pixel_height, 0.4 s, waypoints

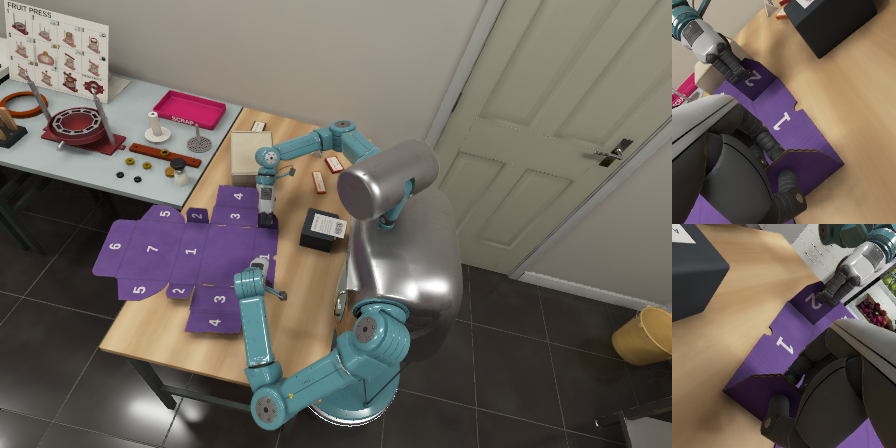R -67 1026 803, 1 100 -6, 2 -6 -100, 0, tips 18 34 106, 20 49 106, 6 45 71. L -62 1026 566, 0 100 5, 1 5 -100, 0, tips 18 -35 106, 20 -50 106, 6 -45 71. Base. Camera 1070, 13 77 62, 99 -16 0

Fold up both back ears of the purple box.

R268229044500503500501t500505498i500497499m500500496 L259291044500502500500t500496498i500501499m500500496 B500500500
